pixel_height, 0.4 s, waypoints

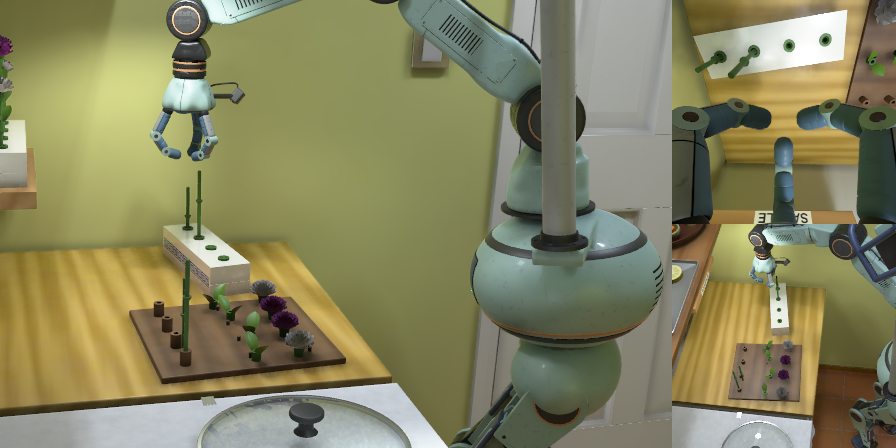R -245 432 1781, 0 100 -1, -18 -1 -98, 26, tips 0 -21 132, 18 11 132, -18 10 132. Base. Camera 661, 2 29 96, 100 -6 0

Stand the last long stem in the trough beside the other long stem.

R187176233500503499501t500500500i500500500m500501500 B500500500
